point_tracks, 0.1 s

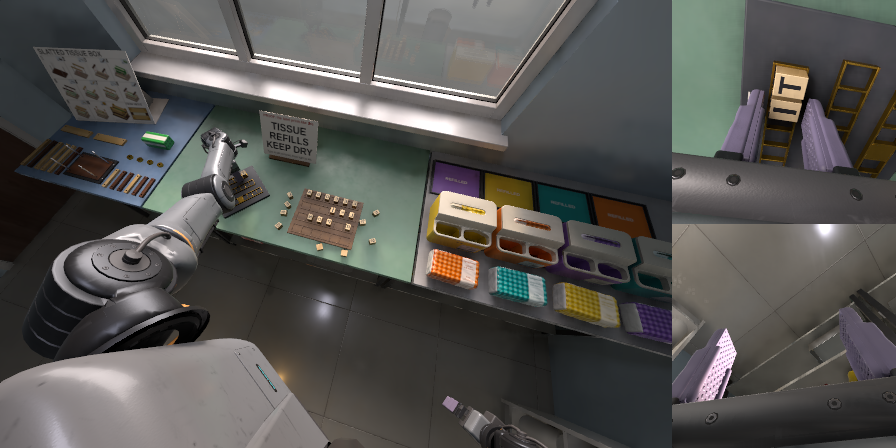R 346 527 602, 0 41 91, -71 -65 29, 94. L -434 -215 991, 0 41 91, 53 78 -34, 36. Base. Head 45 66. Camera 1652, 0 -41 -91
0: (492.2, 440.2, 0.493)
1: (482.7, 438.5, 0.586)
2: (445.7, 400.4, 0.619)
10: (224.7, 156.1, 0.881)
11: (239.2, 179.0, 0.981)
12: (234.4, 170.1, 1.000)
base: (0.000, 0.000, 0.000)
head: (0.785, 1.151)

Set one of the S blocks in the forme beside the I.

10: (224.0, 155.0, 0.875)
11: (238.7, 178.2, 0.975)
12: (233.9, 169.2, 0.995)
head: (0.784, 1.152)
